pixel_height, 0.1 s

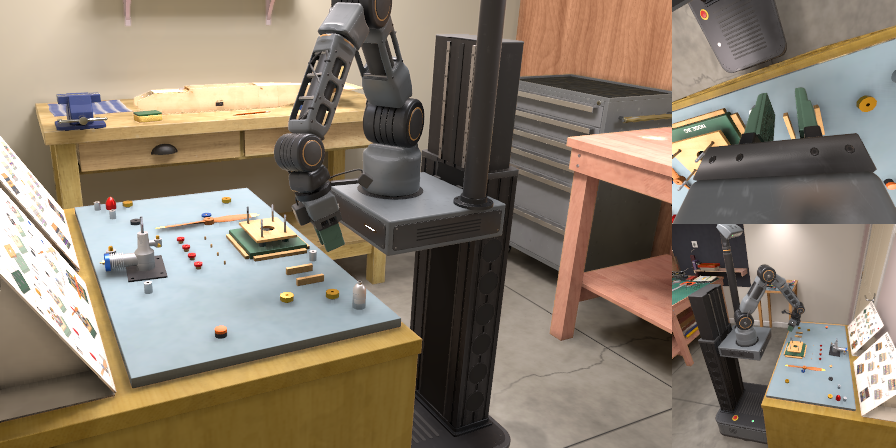R 0 467 1186, 33 94 11, 31 0 -95, 28. Base. Camera 550, 1 34 94, 100 -2 0

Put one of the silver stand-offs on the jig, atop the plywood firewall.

R319233084500490500500 B500500500
